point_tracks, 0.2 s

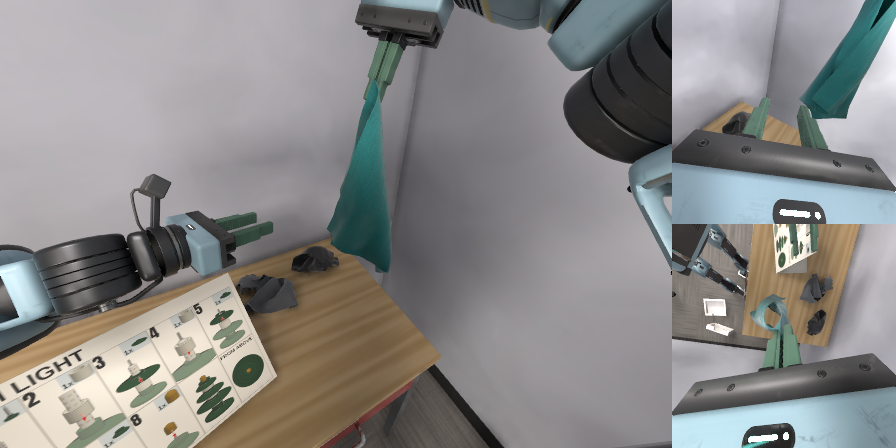R 58 -198 340, -31 84 44, -77 -50 41, 2. L -141 -1 404, 62 -26 74, 77 36 -52, 40. Base. Head -6 34. Camera 1452, 0 -82 -57
0: (409.5, -10.0, 0.287)
1: (379.6, 94.7, 0.336)
2: (367.5, 91.0, 0.345)
10: (181.5, 244.3, 0.315)
11: (266.8, 228.5, 0.388)
12: (247.2, 216.8, 0.419)
base: (0.000, 0.000, 0.000)
head: (-0.099, 0.601)

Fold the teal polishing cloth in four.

0: (406.6, -14.7, 0.282)
1: (378.9, 93.6, 0.338)
2: (367.2, 90.0, 0.345)
10: (182.1, 245.5, 0.316)
11: (267.0, 229.5, 0.389)
12: (247.5, 217.7, 0.420)
